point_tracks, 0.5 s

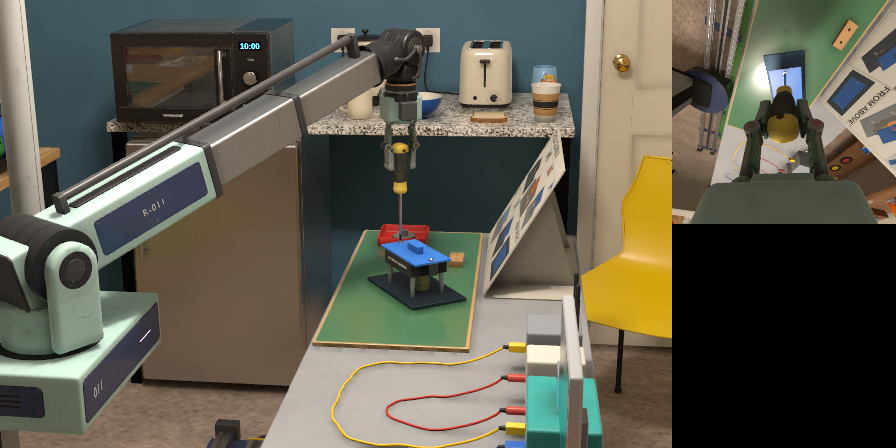R 128 -125 2233, 1 96 29, 95 -10 31, 32. Base. Camera 779, -2 -96 -28
0: (399.8, 100.8, 2.198)
1: (386.9, 161.4, 2.225)
2: (411.3, 159.3, 2.241)
base: (0.000, 0.000, 0.000)

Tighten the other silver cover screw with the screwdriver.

0: (399.6, 96.9, 2.195)
1: (394.1, 156.3, 2.232)
2: (404.1, 156.6, 2.229)
